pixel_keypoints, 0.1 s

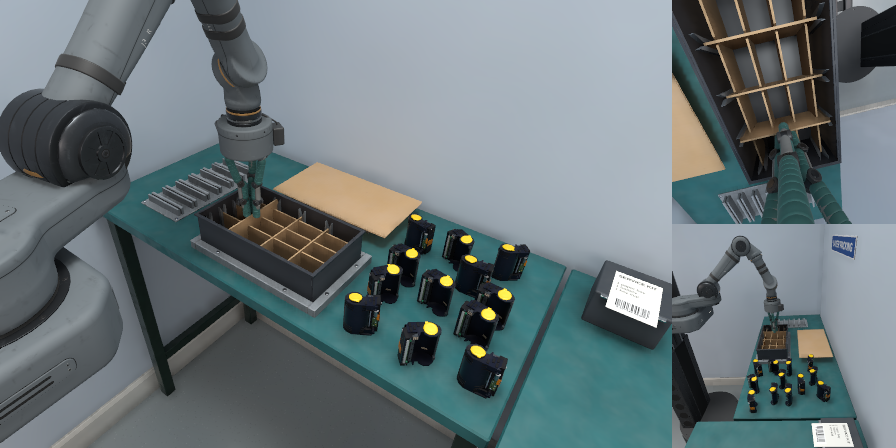R -175 -29 938, -4 81 58, -10 58 -81, 7. Base. Camera 613, 4 -81 -58

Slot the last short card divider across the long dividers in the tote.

R412408507418480503415488510
